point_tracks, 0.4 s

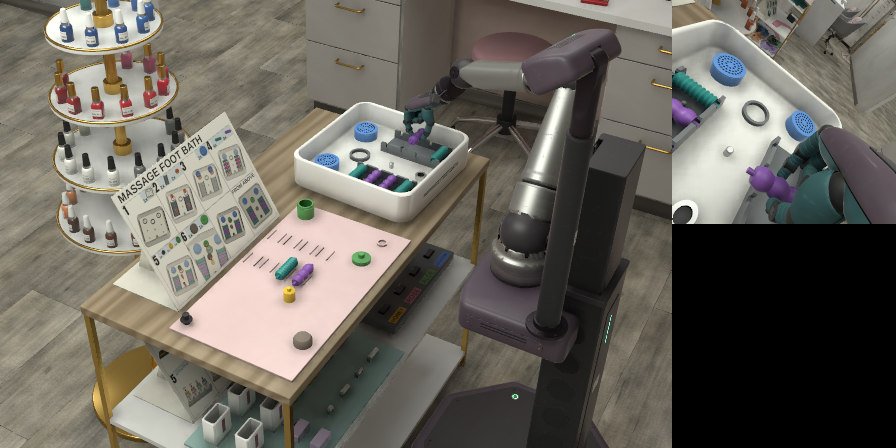R 217 -239 2591, 0 80 59, -84 -33 44, 11, tips 15 28 124, 16 64 125, 7 45 63, -10 43 56, -22 41 51. Base. Camera 1474, 0 -80 -60
0: (419.1, 93.4, 2.519)
1: (421.7, 134.9, 2.584)
2: (411.4, 131.6, 2.597)
3: (0.015, 0.028, 0.124)
4: (0.016, 0.064, 0.125)
5: (0.007, 0.045, 0.063)
6: (-0.010, 0.043, 0.056)
7: (-0.022, 0.041, 0.051)
base: (0.000, 0.000, 0.000)

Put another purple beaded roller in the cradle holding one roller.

0: (426.3, 100.2, 2.557)
1: (427.2, 140.3, 2.624)
2: (420.7, 138.1, 2.633)
3: (0.016, 0.040, 0.121)
4: (0.016, 0.053, 0.122)
6: (-0.010, 0.044, 0.055)
7: (-0.021, 0.041, 0.051)
